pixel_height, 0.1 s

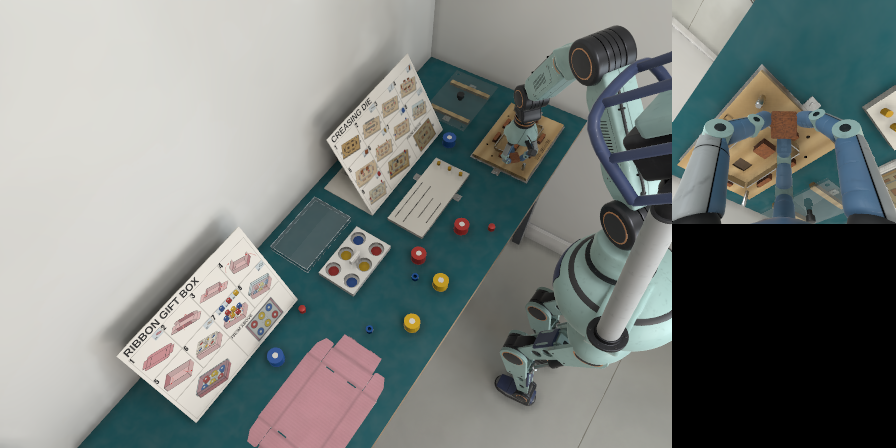R 445 1372 1107, 0 100 0, -94 0 35, 28, tips 0 -24 146, 20 12 146, -16 9 144. Base. Camera 1443, -7 84 54, 100 8 0

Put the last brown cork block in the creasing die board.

R518140070501464500486t500509497i491490495m504498498
